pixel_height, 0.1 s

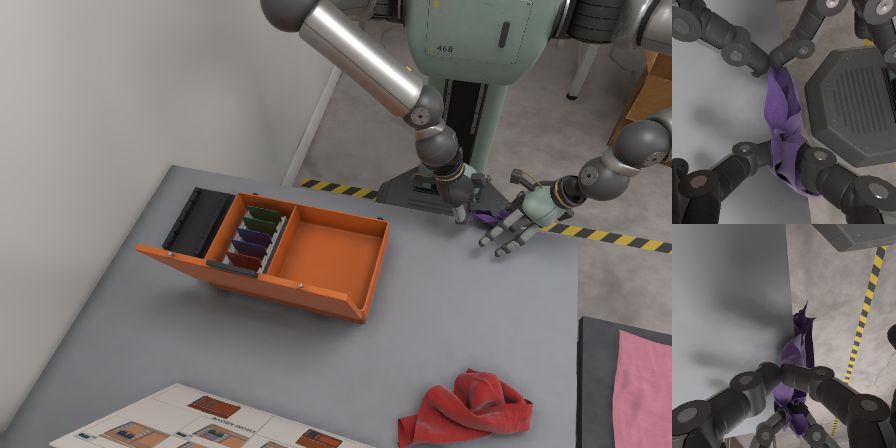R 221 841 579, 40 92 -1, 31 -12 94, 0, tips 0 -11 143, 23 77 145, 0 5 143, -23 87 142. L 291 840 558, -48 84 26, 48 0 88, 0, tips 0 10 143, 23 -87 141, 0 -6 144, -23 -77 145. Base. Camera 896, -7 83 55, 100 9 0

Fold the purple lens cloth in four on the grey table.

R468218052498500501500t500516492i500500500m500480488r500502498 L502224052499498500500t500483491i500498499m500524486r500500500 B500500500
